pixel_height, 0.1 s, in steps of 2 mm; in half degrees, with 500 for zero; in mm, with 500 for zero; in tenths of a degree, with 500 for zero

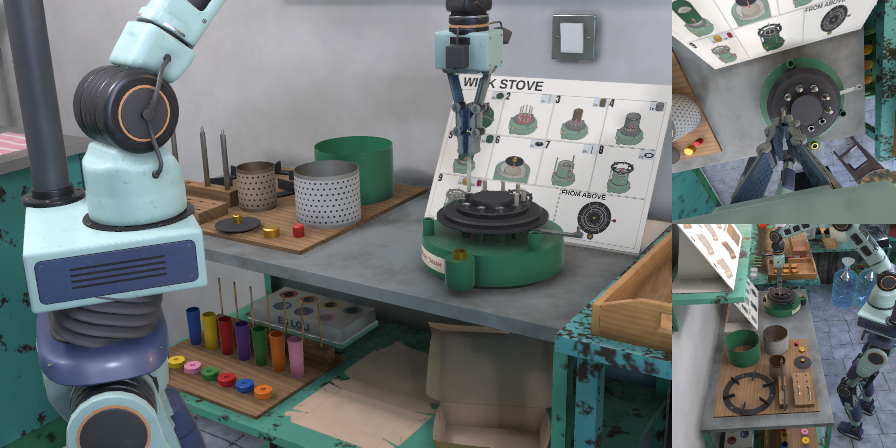R 204 343 1439, 0 100 -1, 82 0 -57, 5. Base. Camera 1408, -2 31 95, 100 5 0

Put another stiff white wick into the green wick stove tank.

R468146528500514500495 B500500500
